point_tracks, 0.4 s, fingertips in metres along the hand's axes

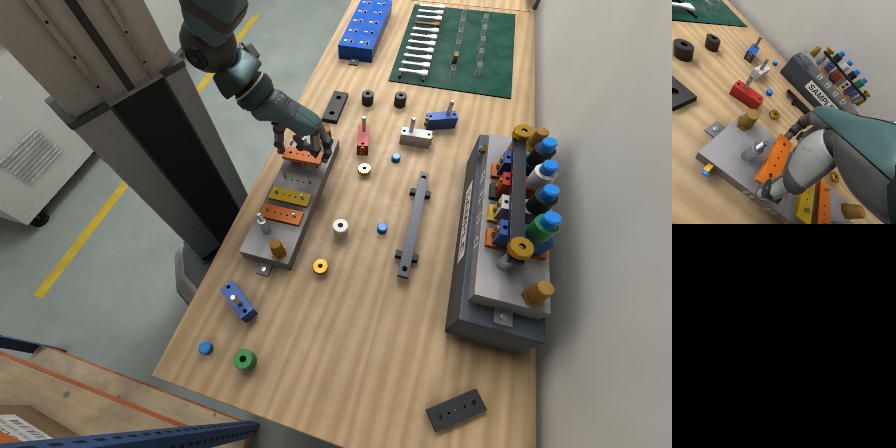R -62 -137 619, 2 50 86, 96 24 -17, 52, tips 15 -1 125, 15 89 123, 6 43 71. Base. Camera 524, -5 -50 -86
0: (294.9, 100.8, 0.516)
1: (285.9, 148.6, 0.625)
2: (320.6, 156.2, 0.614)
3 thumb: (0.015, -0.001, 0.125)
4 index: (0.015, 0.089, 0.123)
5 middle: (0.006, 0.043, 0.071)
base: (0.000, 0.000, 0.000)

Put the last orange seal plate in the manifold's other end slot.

0: (296.4, 104.1, 0.521)
1: (290.3, 151.5, 0.629)
2: (317.7, 157.7, 0.620)
3 thumb: (0.015, 0.003, 0.125)
4 index: (0.015, 0.085, 0.123)
5 middle: (0.006, 0.043, 0.072)
